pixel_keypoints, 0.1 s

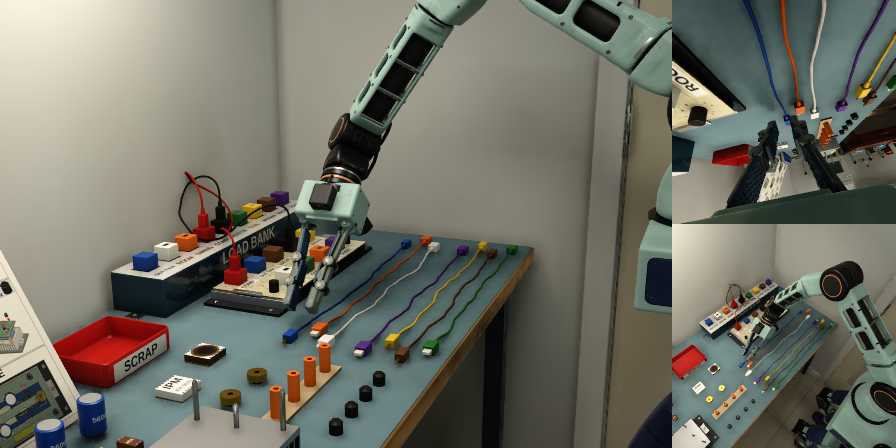R -47 106 1241, -28 86 -42, 91 9 -41, 23. Base. Camera 479, -1 -96 -27

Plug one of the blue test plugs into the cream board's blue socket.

R486514487449618487475624486
